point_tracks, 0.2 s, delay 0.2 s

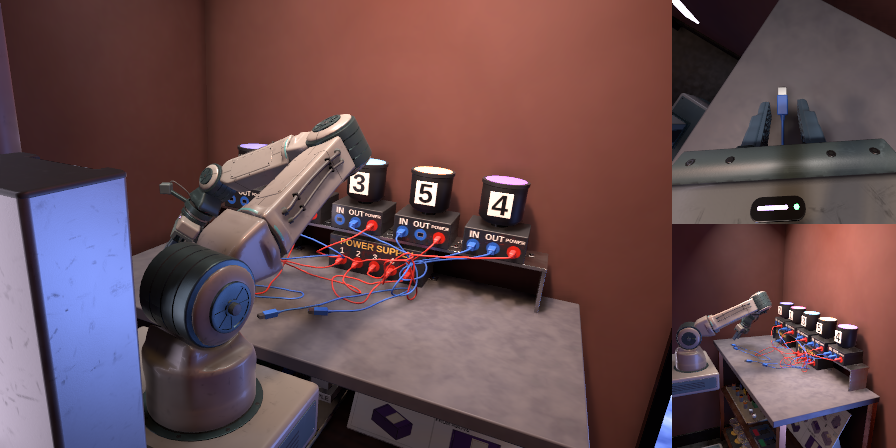R -402 80 1113, -61 78 13, -20 -31 93, 30. Base. Camera 502, 6 -95 -30
0: (192.0, 217.2, 1.097)
1: (161.1, 261.7, 1.090)
2: (163.9, 253.6, 1.136)
base: (0.000, 0.000, 0.000)

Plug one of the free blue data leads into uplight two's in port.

0: (188.9, 233.0, 1.099)
1: (157.6, 276.8, 1.095)
2: (161.8, 268.1, 1.141)
